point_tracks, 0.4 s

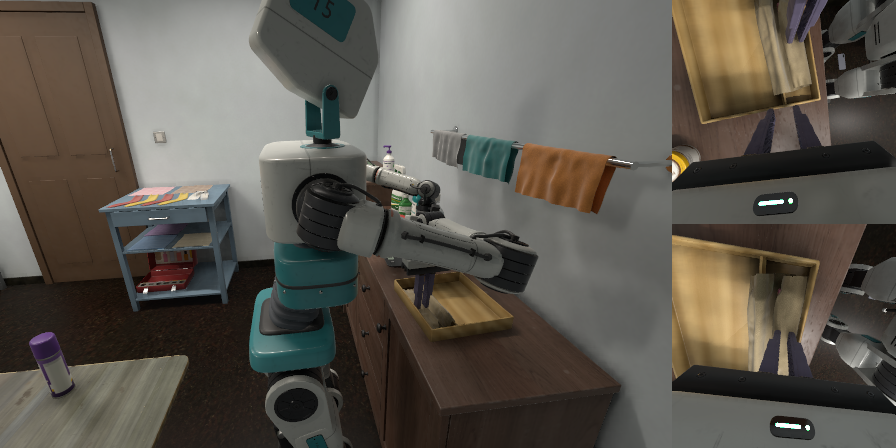R 254 234 941, 1 91 41, -98 9 -18, 14. L 283 141 1082, -12 99 4, -97 -11 -20, 34. Base. Camera 588, -2 -94 -35
0: (424.9, 267.4, 0.892)
1: (425.8, 301.1, 0.944)
2: (415.3, 302.6, 0.938)
10: (422.5, 229.6, 1.076)
11: (410.4, 263.7, 1.076)
12: (425.0, 265.1, 1.087)
base: (0.000, 0.000, 0.000)

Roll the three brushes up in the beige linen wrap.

0: (424.7, 269.0, 0.893)
1: (425.6, 302.5, 0.946)
2: (415.1, 304.1, 0.940)
10: (422.5, 229.6, 1.076)
11: (410.4, 263.8, 1.076)
12: (425.1, 265.2, 1.087)
